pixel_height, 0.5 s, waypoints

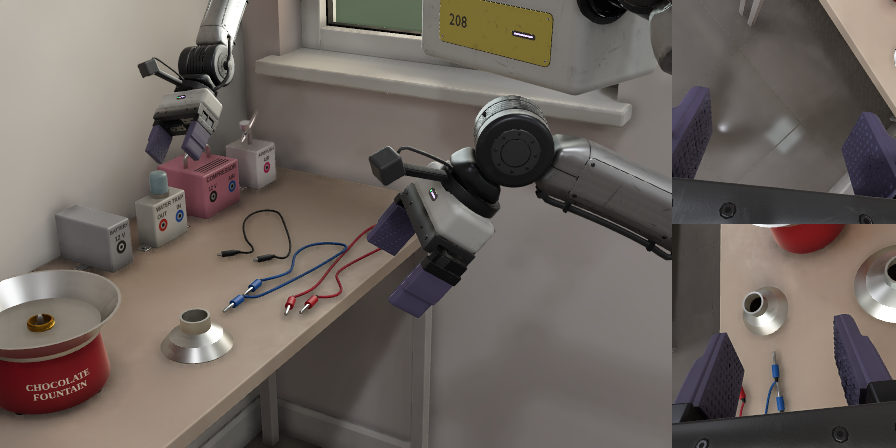R -270 518 1461, -25 59 -77, -86 23 46, 65. L 56 436 864, -61 79 4, -17 -18 97, 94. Base. Camera 769, -1 41 91, 100 2 0

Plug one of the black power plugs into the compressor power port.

R199183151501562512485 L398267333 B500500500
